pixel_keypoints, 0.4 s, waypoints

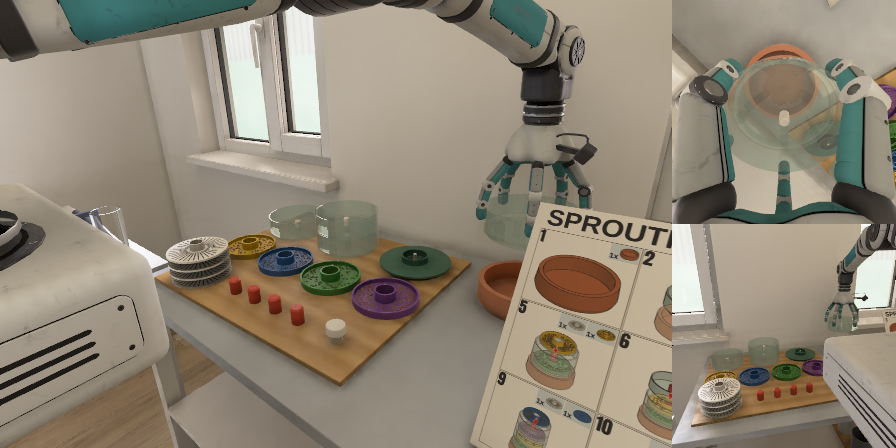R 337 -23 701, 6 93 36, -74 -21 64, 147, tips 0 -82 148, 77 -25 148, 48 66 148, -48 66 148, -77 -25 148. Base. Camera 434, -6 -93 -36

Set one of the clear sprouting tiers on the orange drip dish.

R703428532742541541653512522t500525503i462513502m477466502r524468502l538511502 B500500500
